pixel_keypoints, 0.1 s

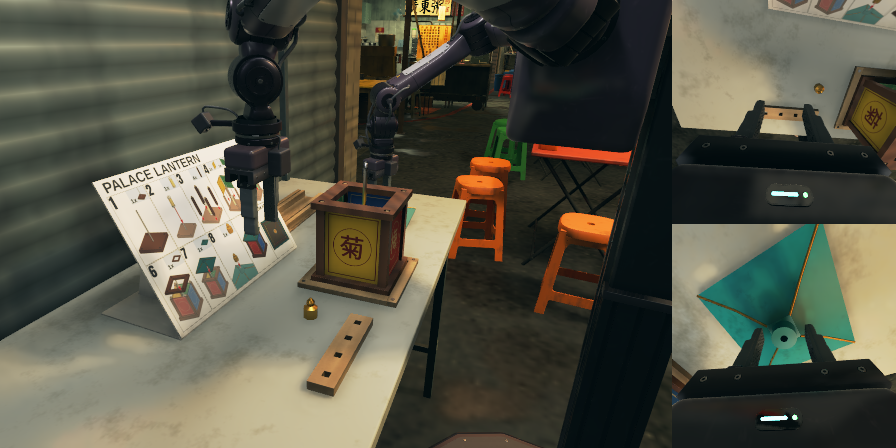R 124 -75 1350, -2 93 38, 65 -27 71, 54. L -115 -6 718, -2 93 37, 36 -34 87, 50. Base. Camera 1295, 2 -93 -37

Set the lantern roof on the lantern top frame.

R544401501534466501549457501 L422377500436481500413504500
